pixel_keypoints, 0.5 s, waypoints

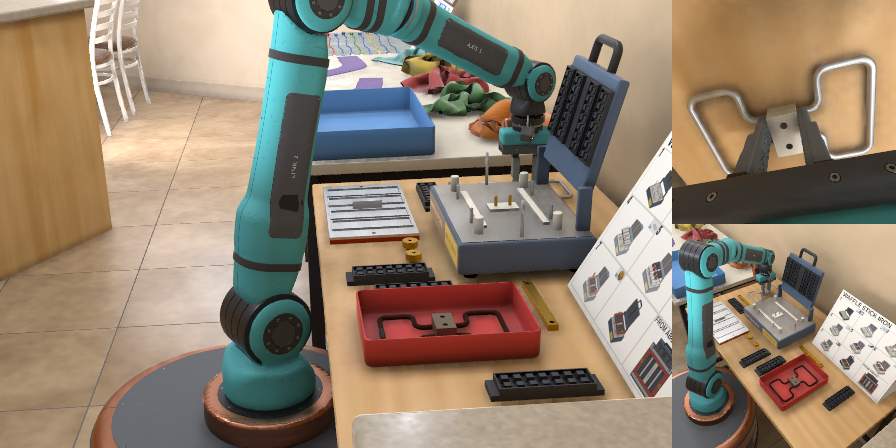R 405 -86 1945, 3 94 35, -100 4 -1, 29. Camera 639, -3 -94 -35

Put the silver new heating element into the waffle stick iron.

R681309484684392483674393486
